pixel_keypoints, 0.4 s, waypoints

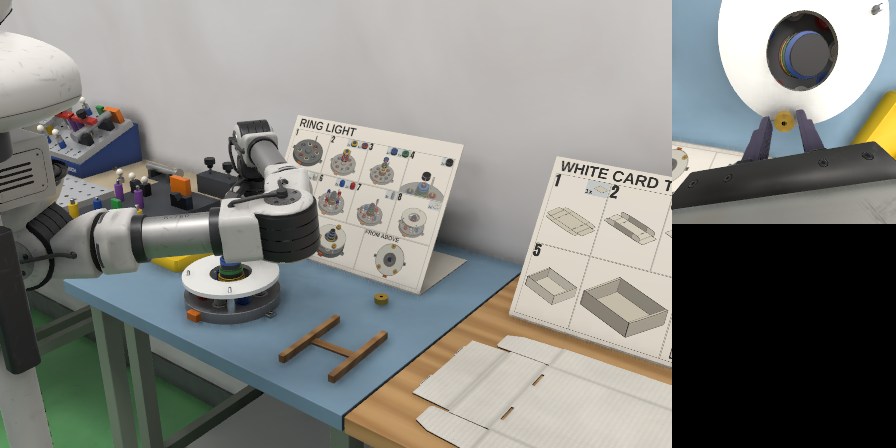R -148 49 1422, 1 92 39, -98 -6 18, 35. Base. Camera 668, -2 -92 -38

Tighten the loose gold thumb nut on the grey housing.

R420450500428537502418536498
